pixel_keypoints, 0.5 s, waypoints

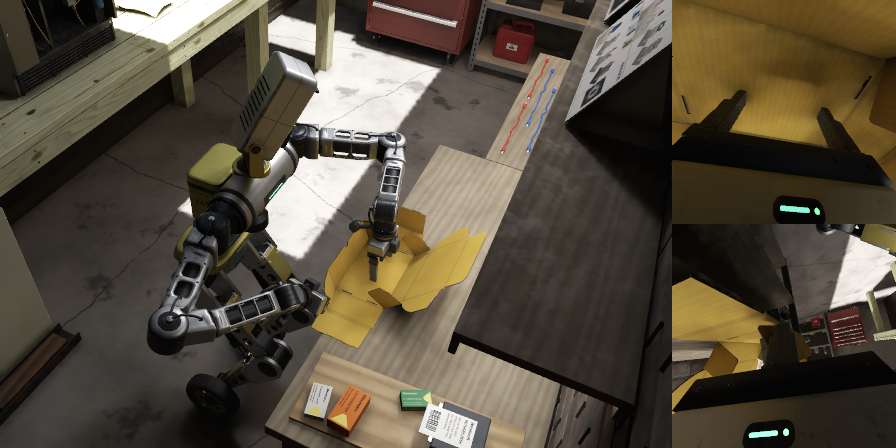R -37 190 1698, 41 4 91, -81 -43 39, 0. L 131 118 1803, 0 73 68, 45 -60 66, 100. Base. Camera 1347, 5 -72 -70

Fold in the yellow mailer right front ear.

R495594504515590506506585506 L546519504552542505535585502 B500500500
